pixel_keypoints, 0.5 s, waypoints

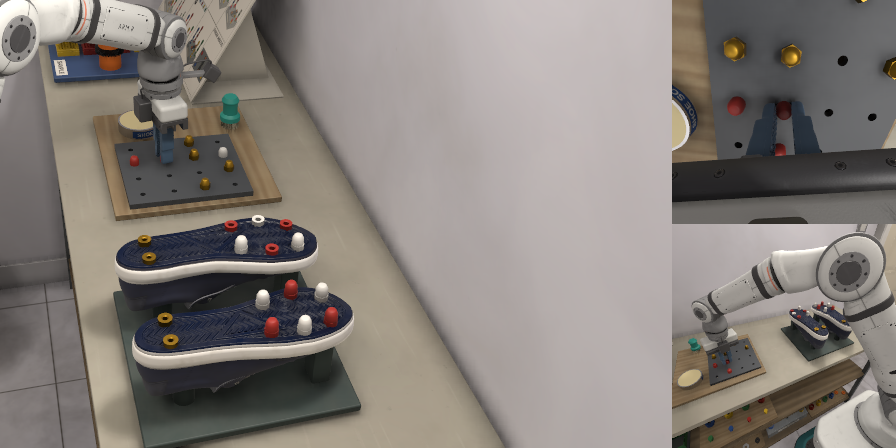R -299 -124 1523, -9 79 60, 50 56 -66, 14. Base. Camera 1663, 10 -79 -60

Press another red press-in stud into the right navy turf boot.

R336278465336369464340378469
